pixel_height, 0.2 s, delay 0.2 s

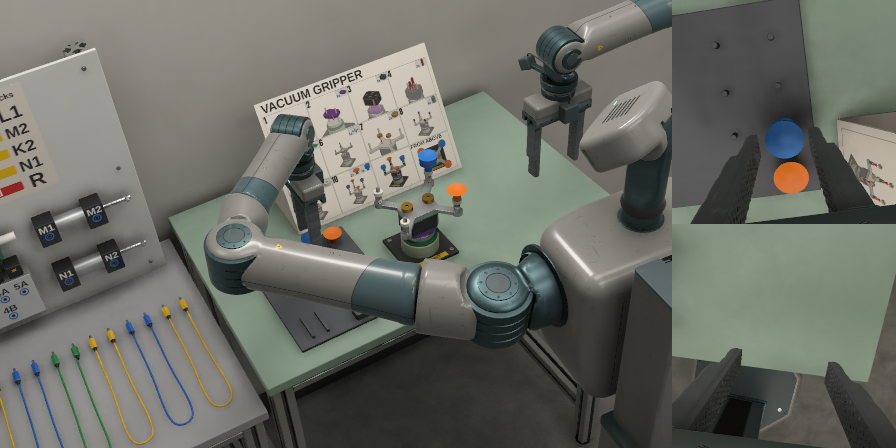R 311 1177 1439, 0 100 0, 89 0 45, 84. L -197 1292 1412, 0 100 0, -46 0 89, 49. Base. Camera 1355, -7 67 74, 99 11 0

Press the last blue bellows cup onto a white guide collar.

R552160178 L309235050500500500500 B500500500
